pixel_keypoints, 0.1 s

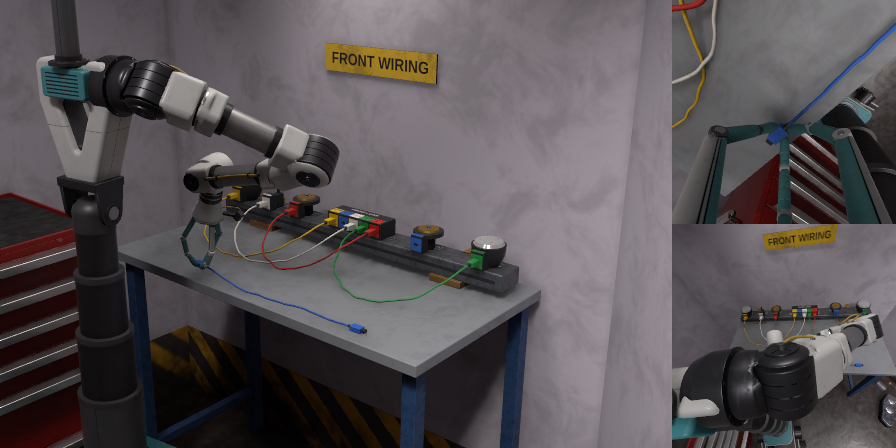R -368 108 2322, -20 85 49, -52 33 -79, 15, tips 0 -17 199, 9 7 197, -11 7 198. Base. Camera 885, 0 -95 -32

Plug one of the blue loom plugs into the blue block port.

R383485502381538500376542506t500514496i492489496m507489496 B500500500
